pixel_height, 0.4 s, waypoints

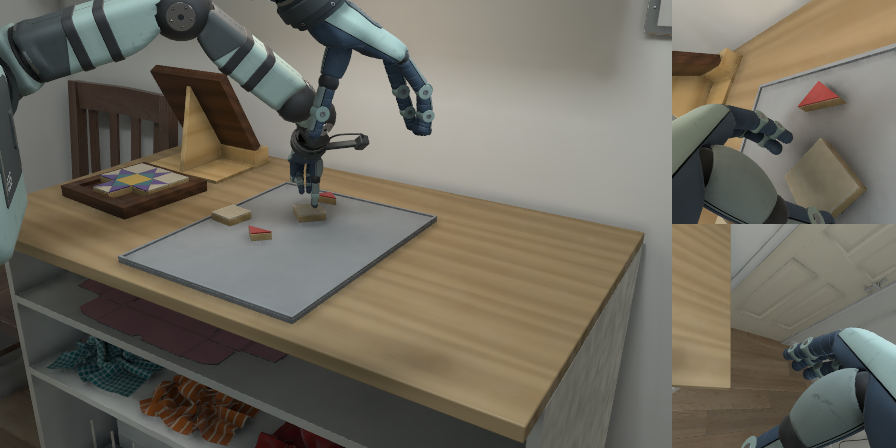R 28 162 637, 0 100 0, 96 0 29, 81, tips 13 -10 103, 18 89 104, 3 90 105, -11 90 102. L -48 446 1228, 0 100 1, 27 1 -96, 62, tips 13 -2 105, 20 -77 106, 6 -77 105, -8 -34 55. Base. Camera 499, 0 38 92, 100 0 0

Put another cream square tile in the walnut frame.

R364124337500500500500 L308193052500498500501t500499500i500500500m500500500r500500500 B500500500
